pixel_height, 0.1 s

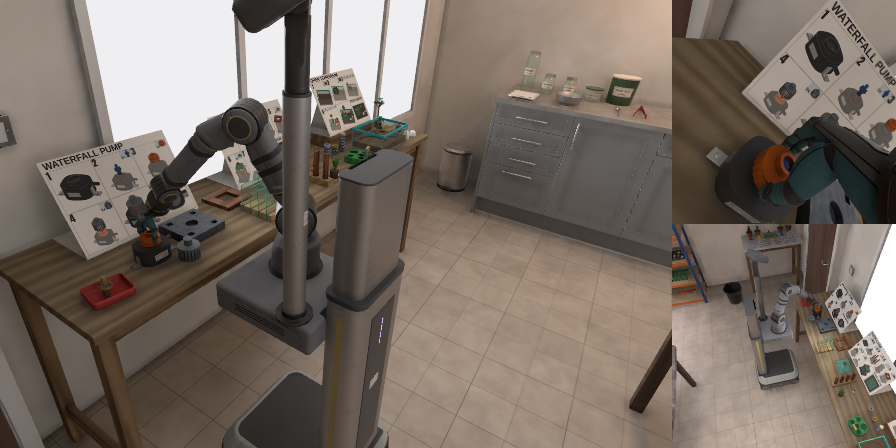R -509 696 1097, 0 100 -1, -78 0 62, 49, tips 13 9 104, 18 71 105, 3 71 105. Base. Camera 770, 3 49 87, 100 -6 0

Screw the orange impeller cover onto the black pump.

R148236073501558499485t503527494i499484498m501487498 B500500500
